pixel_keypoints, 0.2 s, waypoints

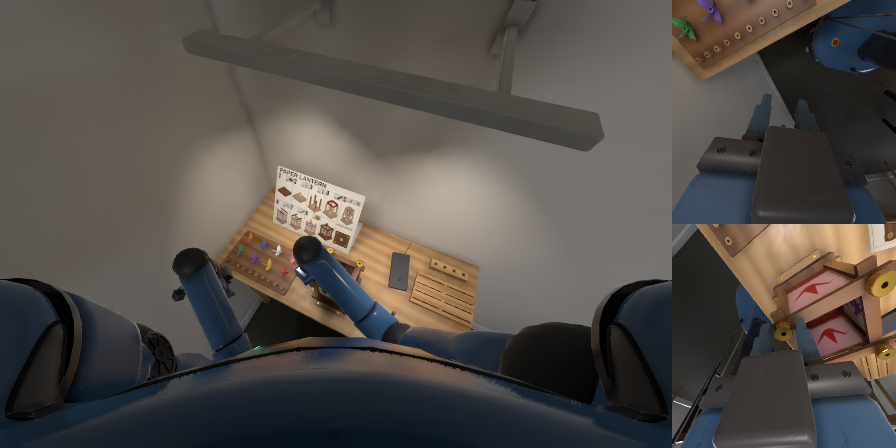R -74 187 773, 0 54 84, 72 -59 37, 33. L -362 215 748, 0 53 85, 50 74 -46, 36. Base. Camera 964, 0 -54 -84

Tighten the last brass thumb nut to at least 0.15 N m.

R474559500478591494477569506 L375577501394603504389586497 B500500500
